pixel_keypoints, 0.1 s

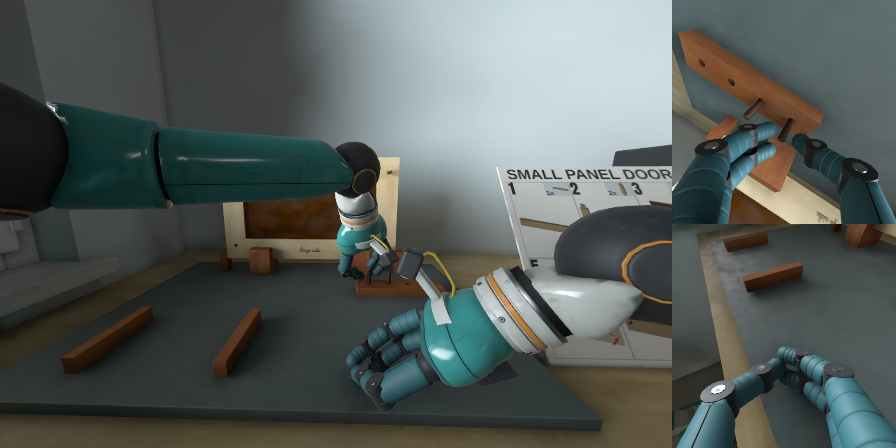R 30 160 248, -68 58 44, 43 -18 89, 0, tips 0 -6 143, 12 2 146, -12 2 143. L 64 94 458, 18 71 69, -87 43 -22, 15, tips 0 17 145, 12 -15 147, -12 -16 147. Base. Head 3 10. Camera 237, 0 -98 -18

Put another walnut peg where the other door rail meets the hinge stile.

R626675507524747500530725500t500500500i500500500m500504503 L524507504522574502538560504t500500500i500500500m500500500 B500500500 E500500
